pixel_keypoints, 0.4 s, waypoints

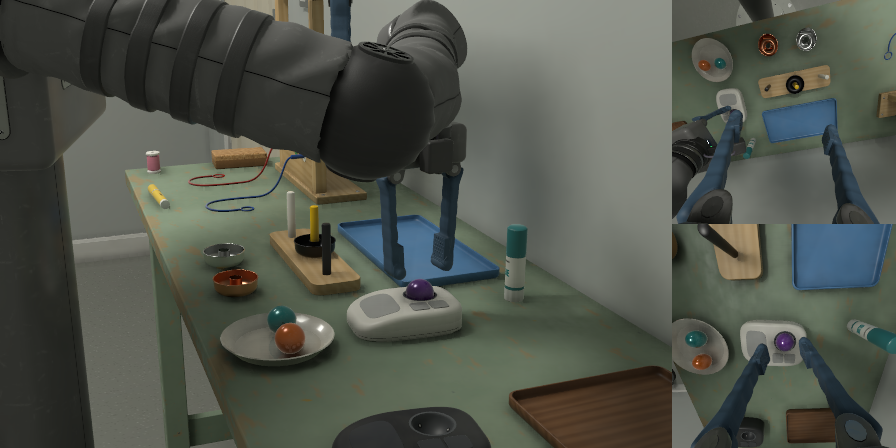R 98 42 1024, 1 95 30, 90 -14 41, 48. L 8 -182 1128, 1 96 30, 4 -30 95, 124. Camera 421, -1 -96 -30

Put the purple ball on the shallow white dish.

R585444508558596508606581508 L504150500
